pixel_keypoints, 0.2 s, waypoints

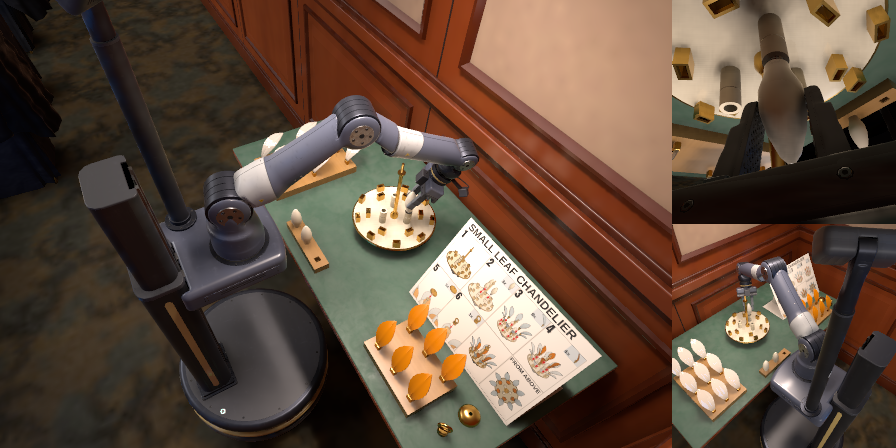R 228 -72 1299, -48 50 72, -13 77 -62, 34. Base. Camera 1096, 1 -63 -78

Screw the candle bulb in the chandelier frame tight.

R598438488577458495571470505 B500500500
